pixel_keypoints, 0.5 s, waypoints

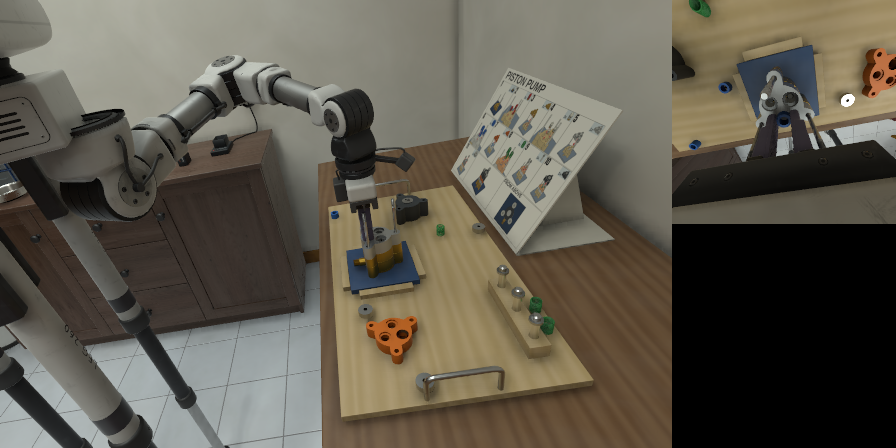R 59 12 717, 18 84 51, 5 51 -86, 18. Base. Camera 504, -17 -84 -52

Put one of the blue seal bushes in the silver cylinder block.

R520422500527497509531519491 B500500500
